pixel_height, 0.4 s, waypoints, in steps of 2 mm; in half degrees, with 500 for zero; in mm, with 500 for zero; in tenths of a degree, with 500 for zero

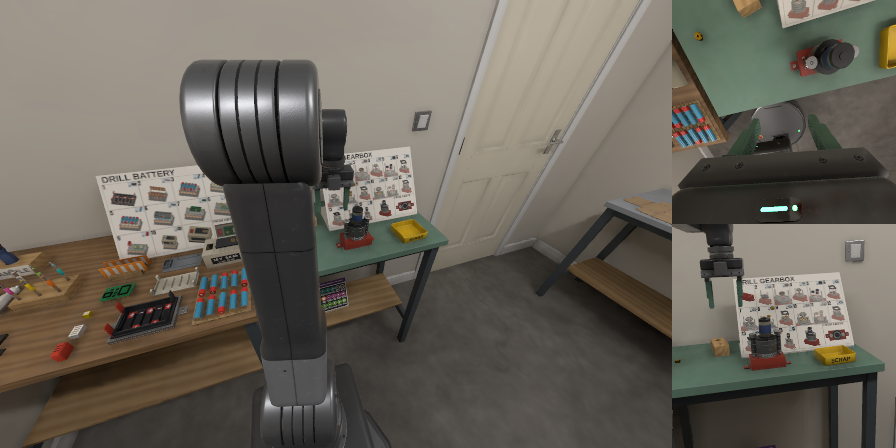R -11 354 566, -1 100 0, 99 1 15, 68. Base. Camera 1427, 0 59 81, 100 0 0

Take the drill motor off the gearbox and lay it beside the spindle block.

R360192532501523499491 B500500500
